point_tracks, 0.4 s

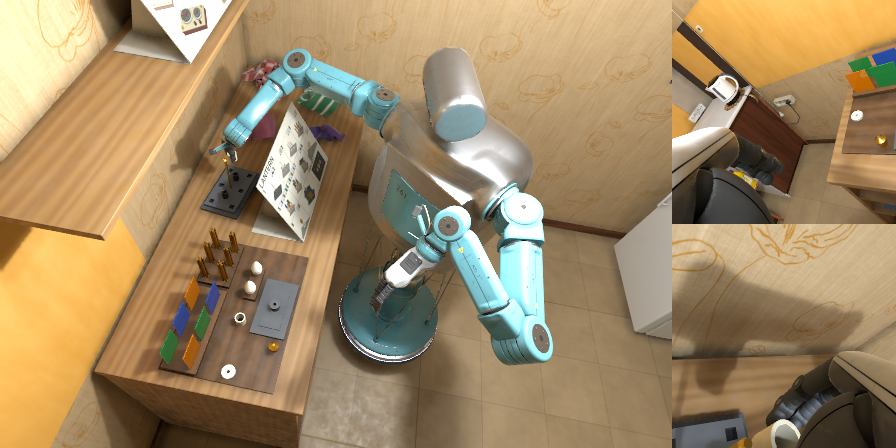R -372 -244 1502, -7 57 82, -40 -77 50, 25, tips 15 26 124, 24 65 126, 6 66 125. L 135 152 987, -7 57 82, 77 -49 41, 96, tips 15 12 123, 21 -106 124, 4 -106 125. Base. Camera 1271, 7 -57 -82
0: (225.4, 129.1, 1.403)
1: (232.1, 158.7, 1.491)
2: (228.6, 150.1, 1.513)
3: (0.015, 0.026, 0.124)
4: (0.024, 0.065, 0.126)
5: (0.006, 0.066, 0.125)
10: (402.7, 262.5, 0.889)
11: (409.9, 274.6, 1.011)
12: (374.4, 302.1, 0.963)
13: (0.015, 0.012, 0.123)
14: (0.021, -0.106, 0.124)
15: (0.004, -0.106, 0.125)
base: (0.000, 0.000, 0.000)

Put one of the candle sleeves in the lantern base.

0: (228.4, 143.3, 1.461)
1: (234.0, 169.7, 1.552)
2: (231.9, 163.9, 1.567)
3: (0.015, 0.039, 0.121)
4: (0.023, 0.059, 0.124)
5: (0.006, 0.059, 0.123)
10: (402.6, 262.6, 0.889)
11: (409.9, 274.7, 1.011)
12: (374.4, 302.2, 0.963)
